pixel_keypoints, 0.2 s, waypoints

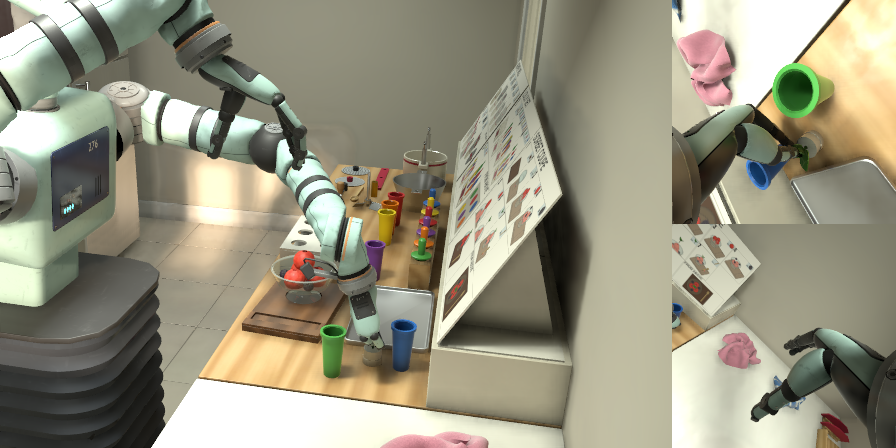R -91 -79 840, -3 93 37, 98 10 -17, 81, tips 13 -10 103, 18 89 104, 3 90 105. L 66 198 1267, 27 53 80, -21 -78 59, 0, tips 13 -33 105, 14 -44 106, 5 -37 61. Base. Camera 697, 3 -93 -36

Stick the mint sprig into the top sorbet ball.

R419235500378389500462401500 L520624500t500497499i500503499m500500500 B500500500
